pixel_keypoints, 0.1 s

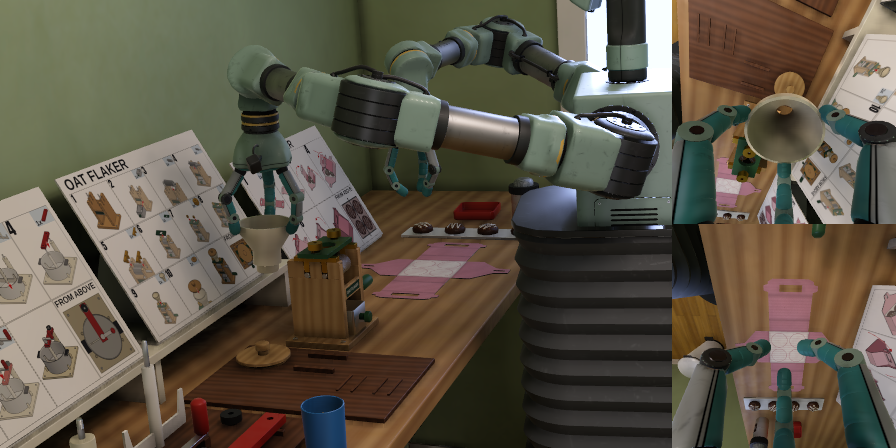R 158 -71 2122, 8 97 25, -62 -15 77, 35, tips 0 -26 147, 22 13 147, -22 13 146. L -113 -4 1761, 4 96 27, -90 15 -41, 84, tips 0 52 147, 43 -24 147, -42 -24 146. Base. Camera 670, -9 -97 -25

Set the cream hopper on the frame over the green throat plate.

R575354500590447499569442501i500501500m500500500 L449347521428459523477449519t500491499i488507498m512507498 B500500500
